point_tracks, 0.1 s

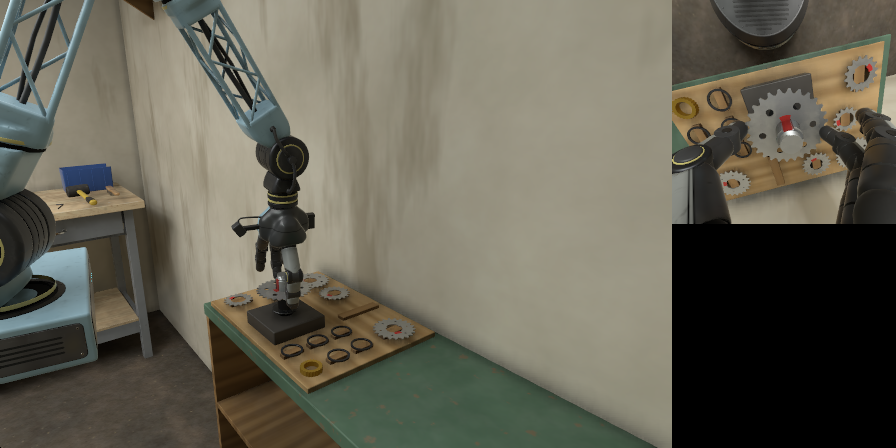R -109 126 986, -2 93 37, -36 -35 87, 98, tips 0 -62 176, 30 100 173, 0 60 178, -30 110 169. Camera 505, -2 -96 -28
0: (282.5, 229.9, 0.942)
1: (291.1, 295.9, 0.935)
2: (276.6, 270.0, 1.037)
3: (0.000, -0.062, 0.176)
4: (0.030, 0.100, 0.173)
5: (0.000, 0.060, 0.178)
6: (-0.030, 0.110, 0.169)

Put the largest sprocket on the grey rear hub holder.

0: (282.5, 229.3, 0.941)
1: (291.2, 295.5, 0.934)
2: (276.5, 269.3, 1.037)
5: (0.000, 0.061, 0.178)
6: (-0.030, 0.111, 0.168)
